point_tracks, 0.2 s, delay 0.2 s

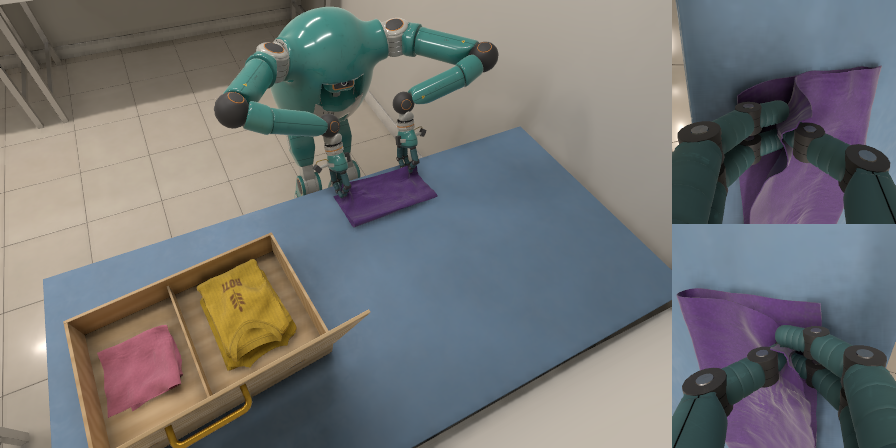R 29 -103 1302, 22 85 47, -44 -34 83, 0, tips 0 0 141, 12 2 144, -12 5 145. L 264 -194 1382, 17 88 45, 45 33 -83, 0, tips 0 3 142, 12 -5 144, -12 -5 144. Base. Camera 1030, 5 -57 -82
0: (335.7, 159.3, 1.245)
1: (344.9, 193.2, 1.294)
2: (342.2, 191.6, 1.310)
3: (0.000, 0.000, 0.141)
4: (0.012, 0.002, 0.144)
5: (-0.012, 0.005, 0.145)
10: (405.6, 135.9, 1.328)
11: (410.3, 169.3, 1.373)
12: (406.9, 168.1, 1.390)
13: (0.000, 0.003, 0.142)
14: (0.012, -0.005, 0.144)
15: (-0.012, -0.005, 0.144)
base: (0.000, 0.000, 0.000)

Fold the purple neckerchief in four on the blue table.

0: (337.3, 160.1, 1.233)
1: (345.4, 193.9, 1.290)
2: (340.0, 189.5, 1.318)
3: (0.000, -0.019, 0.147)
4: (0.012, 0.017, 0.147)
5: (-0.012, 0.016, 0.147)
10: (408.0, 135.9, 1.317)
11: (411.1, 169.5, 1.370)
12: (404.7, 165.8, 1.398)
13: (0.000, 0.017, 0.146)
14: (0.012, -0.016, 0.147)
15: (-0.012, -0.016, 0.147)
